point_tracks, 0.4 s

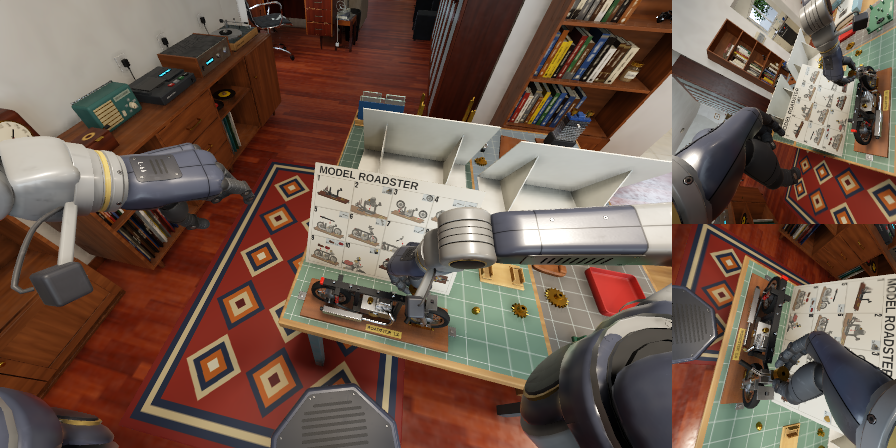R 164 136 549, 41 64 65, -70 -24 68, 15, tips 15 31 124, 24 60 125, 7 63 125, -10 42 56, -22 41 51. L -164 -20 387, 4 28 96, -86 50 -11, 38, tips 15 -11 124, 15 -83 125, 6 -44 74, -10 -40 66, -22 -39 59. Base. Head -5 52. Camera 705, 1 -62 -79
0: (399.5, 255.8, 0.471)
1: (421.5, 291.6, 0.537)
2: (406.3, 284.6, 0.561)
3: (0.015, 0.031, 0.124)
4: (0.024, 0.060, 0.125)
5: (0.007, 0.063, 0.125)
6: (-0.010, 0.042, 0.056)
7: (-0.022, 0.041, 0.051)
10: (171.7, 170.4, 0.273)
11: (205.9, 219.0, 0.384)
12: (241.3, 199.7, 0.391)
13: (0.015, -0.011, 0.124)
14: (0.015, -0.083, 0.125)
15: (0.006, -0.044, 0.074)
16: (-0.010, -0.040, 0.066)
17: (-0.022, -0.039, 0.059)
base: (0.000, 0.000, 0.000)
head: (-0.093, 0.914)

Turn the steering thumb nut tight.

0: (399.4, 255.2, 0.472)
1: (415.2, 291.5, 0.543)
2: (411.5, 283.2, 0.558)
3: (0.017, 0.049, 0.118)
4: (0.022, 0.051, 0.121)
5: (0.006, 0.053, 0.121)
6: (-0.011, 0.044, 0.056)
7: (-0.022, 0.042, 0.051)
10: (171.8, 170.3, 0.273)
11: (205.8, 218.9, 0.385)
12: (241.5, 199.5, 0.391)
13: (0.015, -0.010, 0.124)
17: (-0.021, -0.039, 0.059)
